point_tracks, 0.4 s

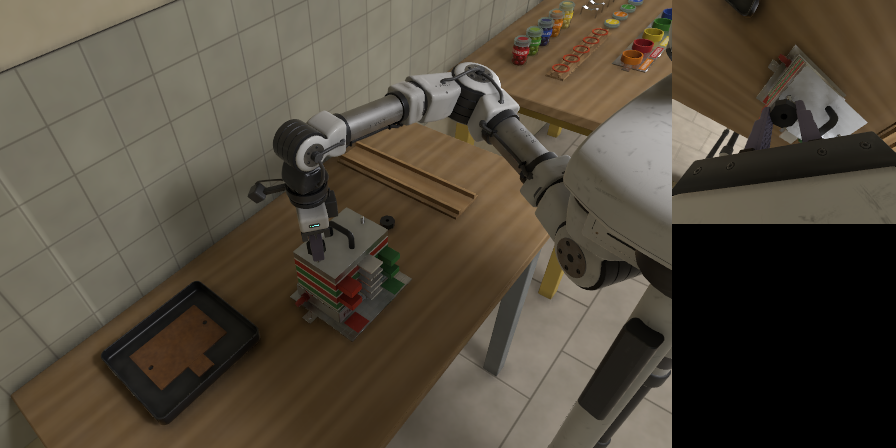R -36 40 913, 8 71 70, -18 -68 71, 32. Base. Camera 856, -7 -71 -70
0: (307.4, 195.9, 0.829)
1: (317.5, 255.5, 0.895)
2: (313.0, 235.2, 0.932)
base: (0.000, 0.000, 0.000)

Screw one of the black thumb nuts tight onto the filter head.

0: (307.9, 195.6, 0.839)
1: (317.2, 252.5, 0.908)
2: (313.5, 236.6, 0.938)
